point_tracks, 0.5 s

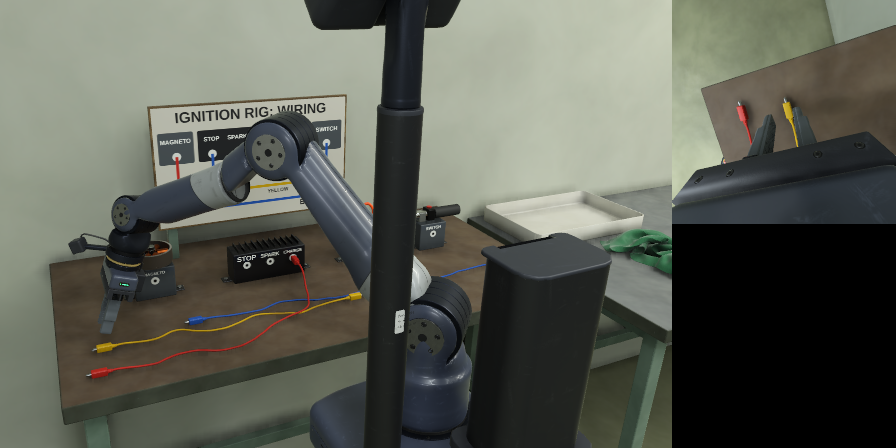R -439 187 1201, -33 92 21, -42 -34 84, 28. Base. Camera 688, 2 -93 -37
0: (121.0, 264.3, 1.176)
1: (106.1, 327.4, 1.181)
2: (103.3, 315.5, 1.221)
base: (0.000, 0.000, 0.000)

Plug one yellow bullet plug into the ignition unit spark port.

0: (123.2, 273.5, 1.187)
1: (108.2, 336.0, 1.192)
2: (105.4, 323.9, 1.232)
